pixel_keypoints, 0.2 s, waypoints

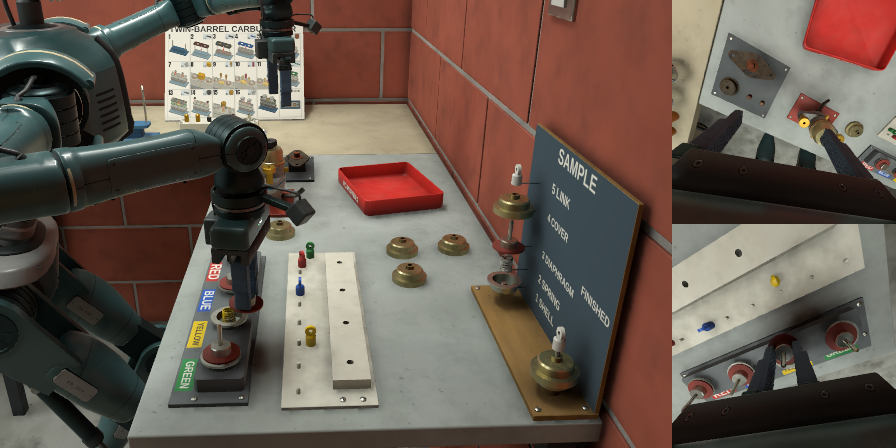R -119 93 848, 0 91 42, -15 42 -90, 24. L -119 -274 1339, 0 91 41, 30 39 -87, 110. Base. Camera 504, 0 -91 -41

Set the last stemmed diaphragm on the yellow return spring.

R406480500417593495410612506 L441218500 B500500500
